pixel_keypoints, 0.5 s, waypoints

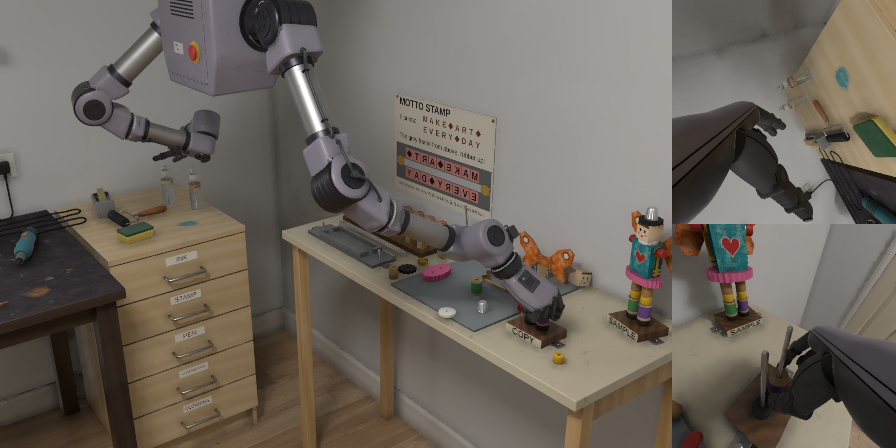R 435 190 1621, 24 71 66, 75 30 -59, 20, tips 15 22 125, 23 70 126, 5 45 65, -12 42 57, -28 39 52. L -495 -195 2242, -89 38 26, -23 13 -96, 96, tips 15 12 123, 26 -105 124, 5 -106 125, -16 -106 122, -40 -102 103. Base. Camera 1643, -3 -93 -37

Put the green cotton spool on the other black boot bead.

R668548502667600502685613498t500497500i501503500m500499509r500498509l500498507 L365374500 B500500500
